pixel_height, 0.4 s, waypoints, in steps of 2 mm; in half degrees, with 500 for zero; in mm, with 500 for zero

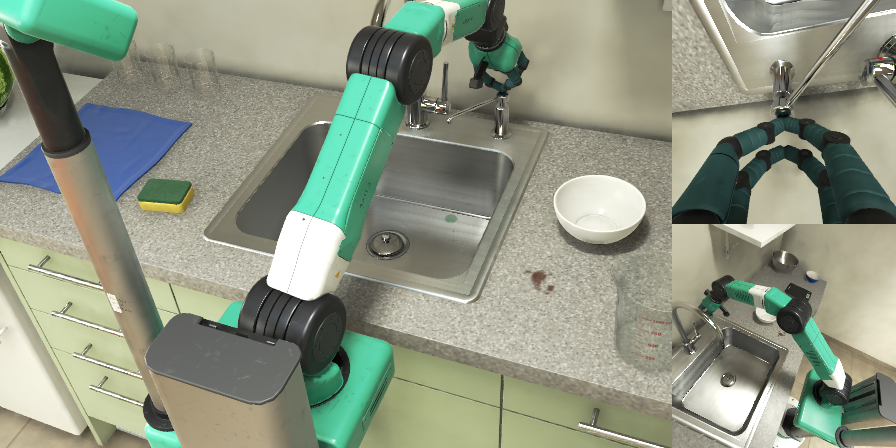R 234 882 1383, 27 86 43, -85 0 53, 0, tips 18 -4 145, 18 5 145, -18 4 145, -18 -5 145. Camera 1917, -7 66 75, 99 11 0

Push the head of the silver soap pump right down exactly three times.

R505070526498500500500t501529480i500458469m500462470r500538471
